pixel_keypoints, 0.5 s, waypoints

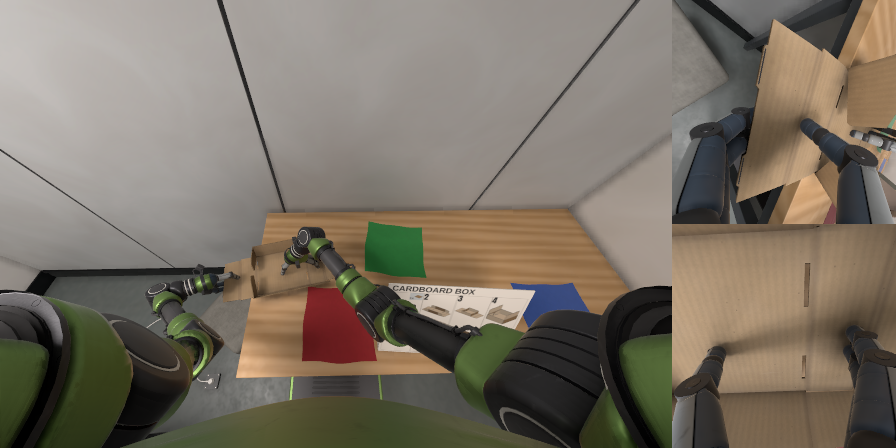R -152 187 951, 0 56 83, 96 -23 15, 126, tips 0 -75 145, 12 74 146, -12 74 147. L -430 236 929, 48 14 87, 74 -60 -31, 35, tips 0 27 146, 12 -25 147, -12 -25 146. Base. Camera 907, 0 -56 -83

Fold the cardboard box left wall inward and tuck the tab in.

R460548512449574511479562508t500504502i500494503m500495502 L366581473399574477388586478t500500499i500499499m500500499 B500500500
